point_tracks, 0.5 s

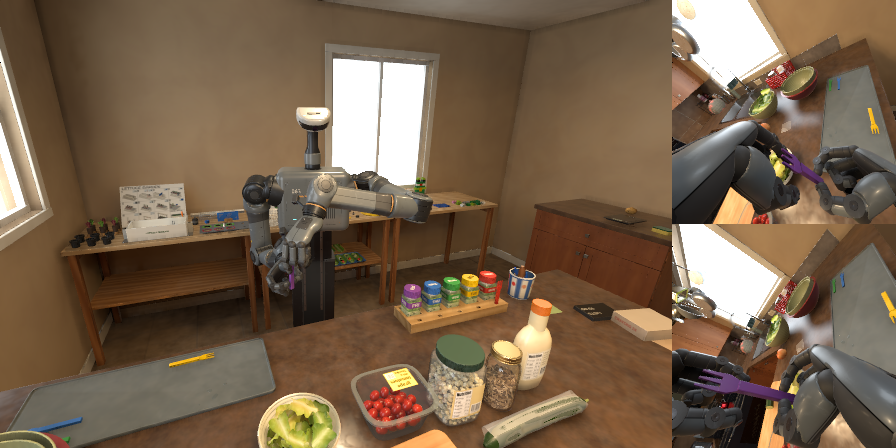R -121 168 899, 65 23 -72, -71 52 -47, 1, tips 17 32 107, 25 56 108, 6 44 65, -13 42 57. L -103 112 867, -1 95 32, 47 -28 84, 17, tips 16 -23 124, 26 -70 125, 6 -44 75, -13 -40 67. Base. Camera 701, 1 -95 -32
0: (269.7, 269.2, 0.986)
1: (294.4, 281.4, 0.904)
2: (288.6, 286.0, 0.894)
3: (0.017, 0.032, 0.107)
4: (0.025, 0.056, 0.108)
5: (0.006, 0.044, 0.065)
6: (-0.013, 0.042, 0.057)
10: (295.3, 222.3, 0.829)
11: (300.3, 262.2, 0.883)
12: (292.5, 267.5, 0.852)
13: (0.016, -0.023, 0.124)
14: (0.026, -0.070, 0.125)
15: (0.006, -0.044, 0.075)
16: (-0.013, -0.040, 0.067)
base: (0.000, 0.000, 0.000)

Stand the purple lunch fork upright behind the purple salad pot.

0: (276.9, 272.1, 0.974)
1: (300.5, 284.9, 0.887)
2: (294.6, 289.4, 0.879)
3: (0.018, 0.036, 0.106)
4: (0.025, 0.052, 0.106)
5: (0.006, 0.045, 0.064)
6: (-0.013, 0.043, 0.056)
10: (296.2, 222.4, 0.829)
11: (299.4, 263.5, 0.876)
12: (295.1, 266.4, 0.859)
13: (0.016, -0.035, 0.124)
14: (0.024, -0.057, 0.125)
